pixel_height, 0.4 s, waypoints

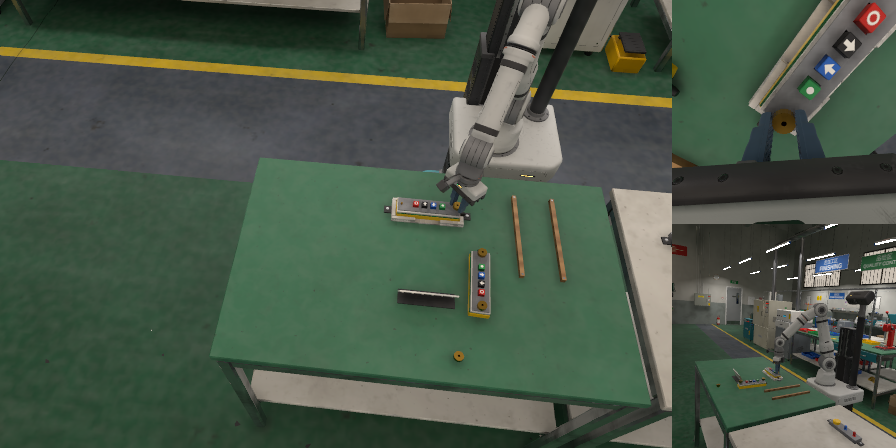R 350 1149 823, 0 100 0, -59 0 81, 23. Base. Camera 1206, 0 83 55, 100 0 0

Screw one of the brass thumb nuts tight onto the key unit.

R457204057500603500477 B500500500
